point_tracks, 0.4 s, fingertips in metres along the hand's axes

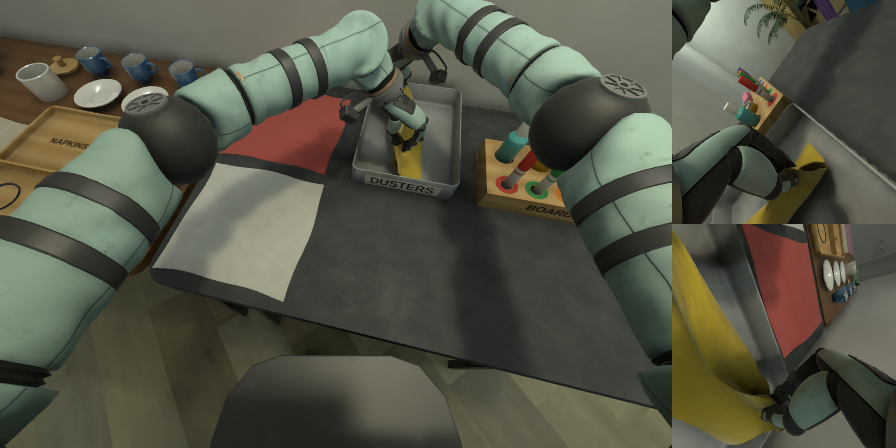R 132 -318 621, 32 6 95, -94 -8 32, 1, tips 14 21 104, 17 33 102, 4 36 104. L 130 -157 541, 3 39 92, -97 -20 11, 0, tips 12 -34 103, 17 -46 105, 4 -45 104. Base. Head 0 49. Camera 468, 0 -48 -88
0: (385.1, 49.3, 0.508)
1: (397.3, 83.5, 0.618)
2: (388.1, 84.3, 0.625)
3 thumb: (0.014, 0.021, 0.104)
4 index: (0.017, 0.033, 0.102)
5 middle: (0.004, 0.036, 0.104)
10: (414.9, 95.1, 0.430)
11: (395.2, 143.6, 0.542)
12: (405.2, 145.3, 0.540)
13 thumb: (0.012, -0.034, 0.103)
14 index: (0.017, -0.046, 0.105)
15 middle: (0.004, -0.045, 0.104)
base: (0.000, 0.000, 0.000)
head: (0.002, 0.851)

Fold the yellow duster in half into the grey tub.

0: (380.8, 49.7, 0.510)
1: (393.4, 83.5, 0.620)
2: (384.7, 84.2, 0.627)
3 thumb: (0.014, 0.036, 0.100)
4 index: (0.015, 0.027, 0.099)
5 middle: (0.004, 0.033, 0.102)
10: (412.5, 96.3, 0.433)
11: (393.4, 144.3, 0.545)
12: (403.3, 146.0, 0.543)
13 thumb: (0.014, -0.047, 0.098)
14 index: (0.017, -0.036, 0.101)
15 middle: (0.004, -0.042, 0.103)
head: (0.003, 0.851)
